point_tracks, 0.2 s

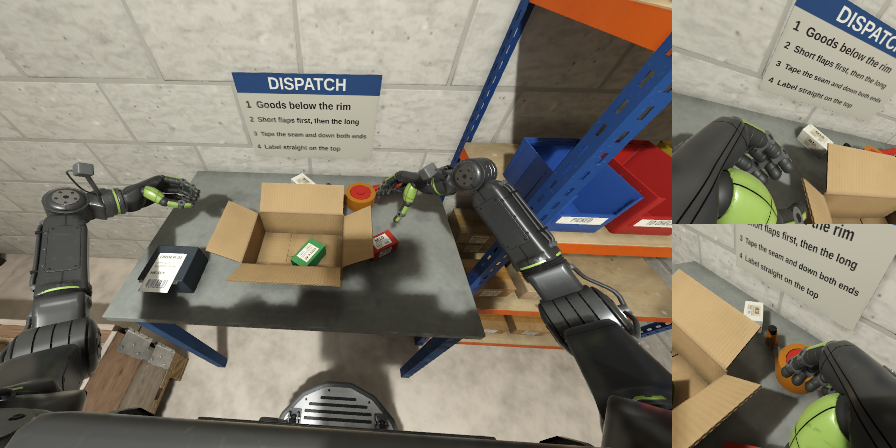R 143 -53 663, -44 65 63, -33 -76 55, 82, tips 15 -2 125, 21 95 125, 4 95 125, -13 95 122, -27 93 108. L -377 -68 642, 88 27 40, 8 74 -67, 30, tips 16 -25 124, 21 -69 125, 4 -72 125, -12 -73 122, -28 -75 109. Base. Head 3 50. Camera 1434, 0 -64 -76
0: (416.7, 168.6, 0.588)
1: (397.0, 217.7, 0.635)
2: (379.8, 190.5, 0.691)
3: (0.015, -0.002, 0.125)
4: (0.021, 0.095, 0.125)
5: (0.004, 0.095, 0.125)
6: (-0.013, 0.095, 0.122)
7: (-0.027, 0.093, 0.108)
10: (135.3, 181.6, 0.593)
11: (187.6, 203.5, 0.625)
12: (193.5, 190.6, 0.658)
13: (0.016, -0.025, 0.124)
14: (0.021, -0.069, 0.125)
15: (0.004, -0.072, 0.125)
16: (-0.012, -0.073, 0.122)
17: (-0.028, -0.075, 0.109)
base: (0.000, 0.000, 0.000)
head: (0.053, 0.868)

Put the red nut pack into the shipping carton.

0: (412.5, 187.0, 0.632)
1: (398.0, 233.6, 0.670)
2: (377.8, 208.8, 0.728)
4: (0.021, 0.096, 0.125)
7: (-0.027, 0.096, 0.106)
10: (139.8, 182.9, 0.611)
11: (188.2, 205.8, 0.632)
12: (196.3, 191.3, 0.669)
13: (0.015, -0.021, 0.125)
14: (0.021, -0.072, 0.125)
15: (0.004, -0.071, 0.125)
